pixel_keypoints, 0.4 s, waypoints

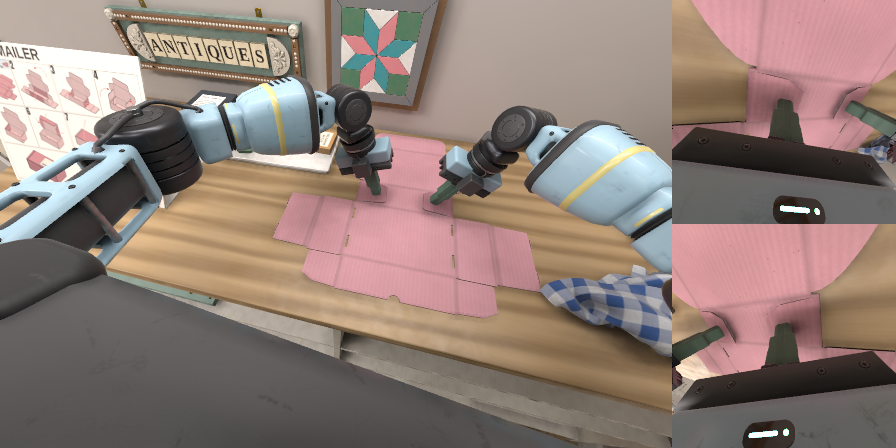R 232 -59 591, -37 46 81, 90 39 19, 0. L 95 -83 609, 36 61 70, 90 -5 -42, 0. Base. Head 18 54. Camera 466, 0 -59 -81

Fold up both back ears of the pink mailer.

R638412502591458500600465502 L520386505540447502529448506 B500500500
